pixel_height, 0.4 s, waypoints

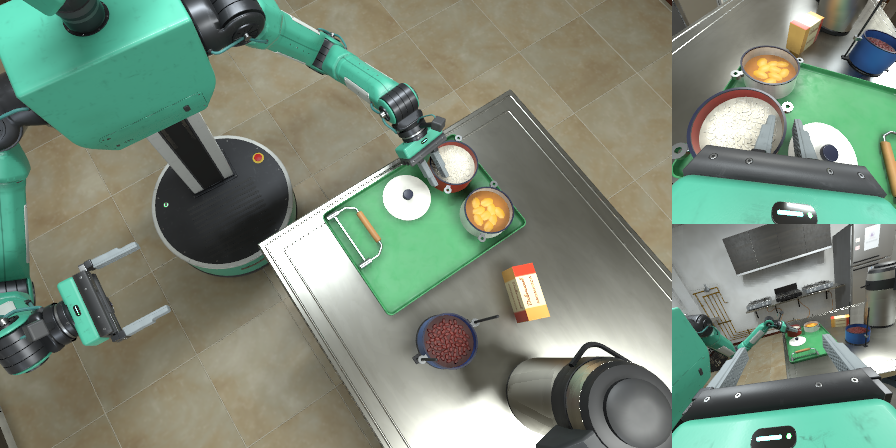R -319 742 125, 86 7 50, 50 8 -86, 110. L 249 1024 425, 52 58 -63, -77 0 -64, 26. Base. Camera 1085, 0 96 29, 100 0 0

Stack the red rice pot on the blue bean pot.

R146279343500500500500 L437176061500500500474 B500500500
